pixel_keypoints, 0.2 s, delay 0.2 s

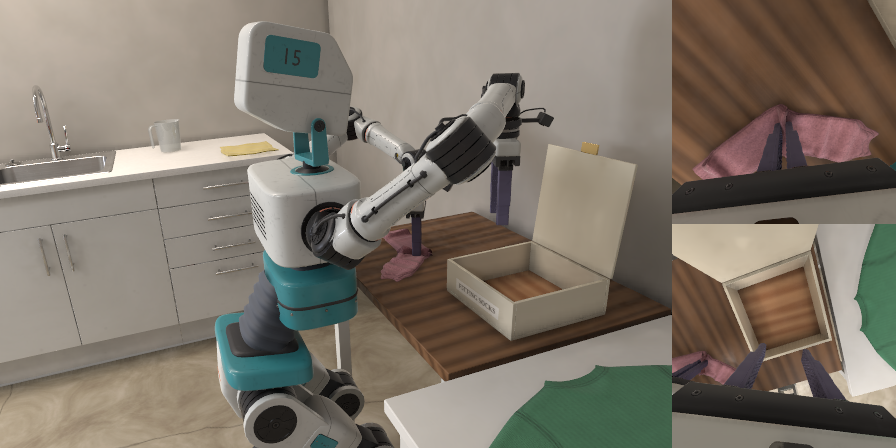R 349 -23 1110, 6 94 34, -12 35 -93, 66. L 230 75 1474, 6 94 33, -21 34 -92, 7. Base. Camera 1403, -6 -94 -34

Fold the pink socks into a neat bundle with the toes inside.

R663401501 L573457499576519502576515497 B500500500
